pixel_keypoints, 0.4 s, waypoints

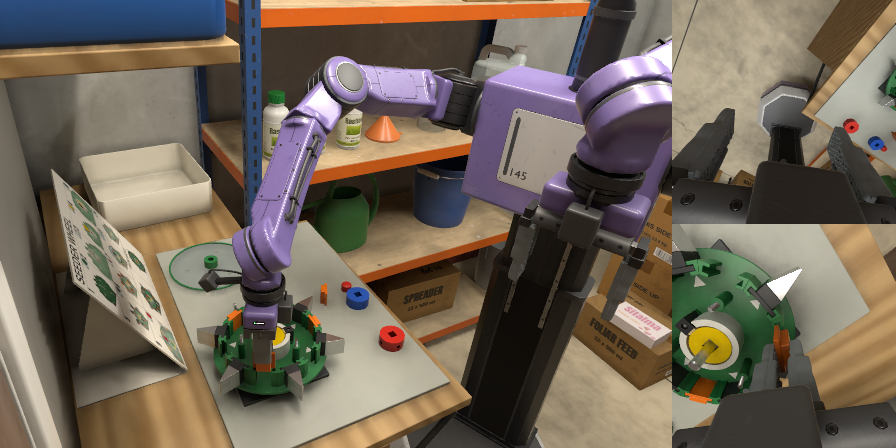R -122 215 870, -7 85 52, 0 52 -85, 13. L 258 70 589, -7 85 52, -79 -36 49, 94. Base. Camera 770, 7 -85 -52

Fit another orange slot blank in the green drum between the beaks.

R427613507427688501427701513 L758451500 B500500500
